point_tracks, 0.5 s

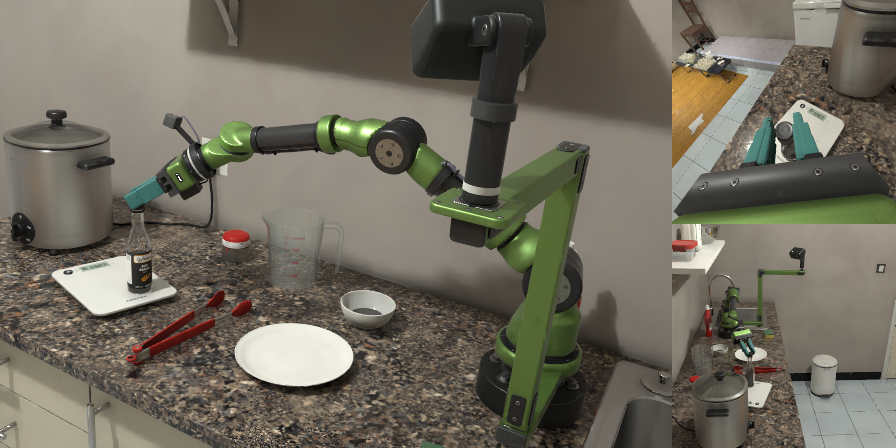R -367 -50 1252, -88 44 19, 2 -35 94, 27. Camera 625, 8 -93 -35
0: (190.3, 166.0, 1.230)
1: (131.9, 199.9, 1.230)
2: (139.4, 192.1, 1.274)

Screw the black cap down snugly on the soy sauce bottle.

0: (183.0, 175.4, 1.202)
1: (133.3, 202.5, 1.247)
2: (140.0, 199.6, 1.265)
